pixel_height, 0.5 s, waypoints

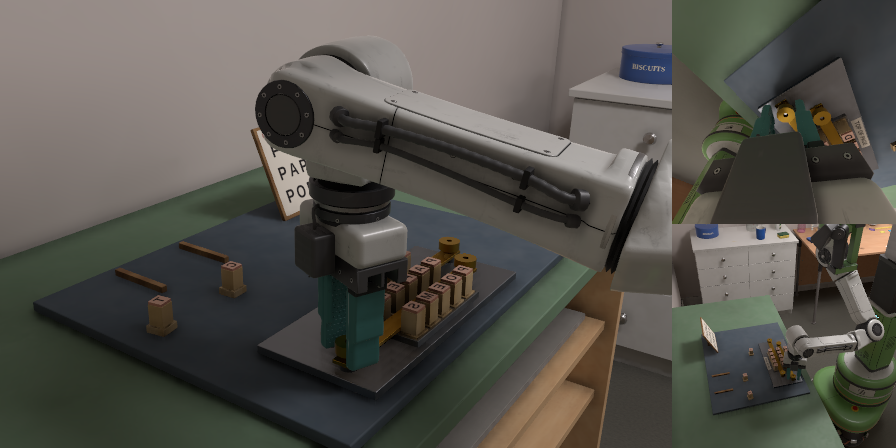R 13 333 571, 0 100 1, -52 -1 85, 32. Base. Camera 385, 0 36 93, 100 0 0

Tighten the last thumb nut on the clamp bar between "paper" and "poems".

R349340053501379499500 B500500500
